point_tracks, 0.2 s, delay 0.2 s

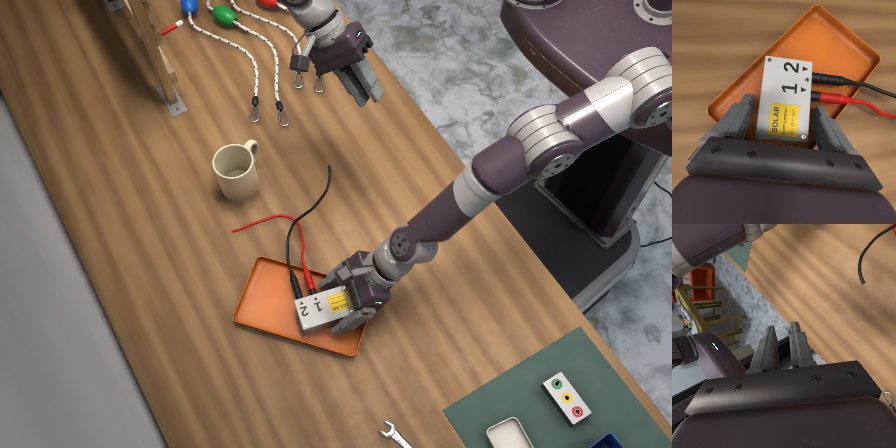R 56 -222 1325, 53 71 47, -76 14 64, 21. L -3 151 1419, -59 53 61, -26 -84 48, 82. Camera 1350, -4 -46 -88
0: (330.7, 36.0, 1.268)
1: (377.2, 90.6, 1.312)
2: (358.6, 96.5, 1.338)
10: (373.8, 273.6, 1.345)
11: (326.2, 281.2, 1.443)
12: (340.3, 330.7, 1.394)

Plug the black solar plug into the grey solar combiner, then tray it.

0: (330.9, 35.9, 1.268)
1: (377.3, 90.5, 1.312)
2: (358.7, 96.4, 1.338)
10: (375.9, 270.4, 1.338)
11: (327.9, 278.1, 1.435)
12: (342.2, 327.8, 1.387)
